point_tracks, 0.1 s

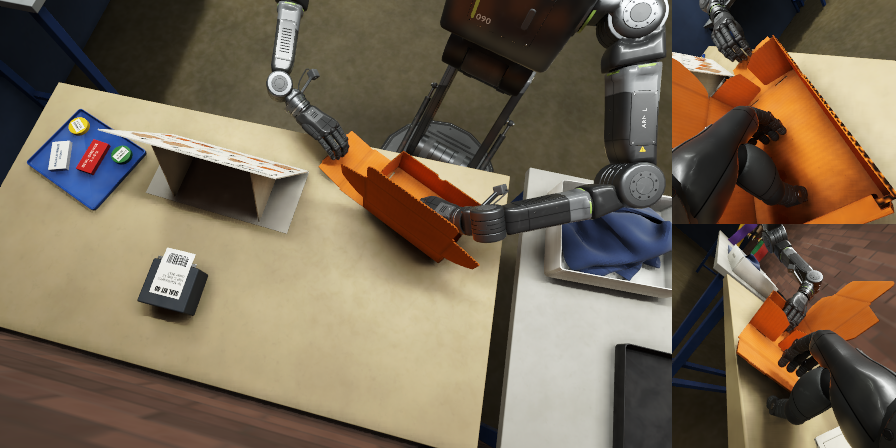R 2 -213 1112, 35 64 69, 68 33 -65, 42, tips 15 18 124, 21 75 126, 4 75 126, -12 75 122, -28 77 109. L 254 -13 1056, 0 32 95, 77 60 -21, 75, tips 16 0 124, 20 -91 126, 4 -89 125, -12 -91 121, -27 -93 108. Base. Camera 1818, -2 -32 -95
0: (319.4, 111.7, 1.030)
1: (328.3, 144.9, 1.132)
2: (343.3, 149.4, 1.092)
3: (0.015, 0.018, 0.124)
4: (0.021, 0.075, 0.126)
5: (0.004, 0.075, 0.126)
6: (-0.012, 0.075, 0.122)
7: (-0.028, 0.077, 0.109)
10: (441.7, 201.5, 0.943)
11: (445.2, 229.0, 1.046)
12: (416.0, 207.8, 1.066)
13: (0.016, 0.000, 0.124)
14: (0.020, -0.091, 0.126)
15: (0.004, -0.089, 0.125)
16: (-0.012, -0.091, 0.121)
17: (-0.027, -0.093, 0.108)
base: (0.000, 0.000, 0.000)

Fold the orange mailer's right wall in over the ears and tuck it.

0: (319.6, 112.2, 1.030)
1: (328.5, 145.4, 1.132)
2: (343.5, 149.9, 1.092)
3: (0.015, 0.019, 0.124)
4: (0.021, 0.074, 0.126)
7: (-0.028, 0.078, 0.109)
10: (441.1, 203.5, 0.957)
11: (442.7, 228.8, 1.062)
12: (418.5, 211.2, 1.079)
13: (0.016, -0.008, 0.125)
14: (0.020, -0.088, 0.126)
17: (-0.027, -0.092, 0.108)
